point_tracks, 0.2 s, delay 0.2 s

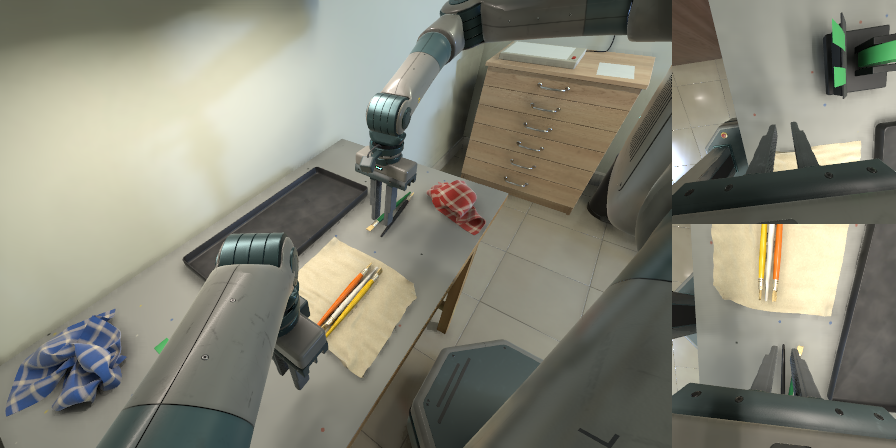R 113 -18 790, 5 74 67, -76 -41 50, 24. L -68 236 512, 5 74 67, -79 -39 48, 26. Base. Camera 1378, -5 -74 -67
0: (383.6, 174.5, 0.710)
1: (388.6, 219.3, 0.779)
2: (373.5, 212.2, 0.801)
10: (279.5, 333.1, 0.431)
11: (281.6, 362.8, 0.523)
12: (302.7, 380.4, 0.501)
base: (0.000, 0.000, 0.000)

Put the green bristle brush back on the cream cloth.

0: (385.6, 171.9, 0.793)
1: (389.9, 212.7, 0.862)
2: (376.5, 206.2, 0.885)
10: (279.6, 333.2, 0.431)
11: (281.7, 362.9, 0.523)
12: (302.8, 380.5, 0.501)
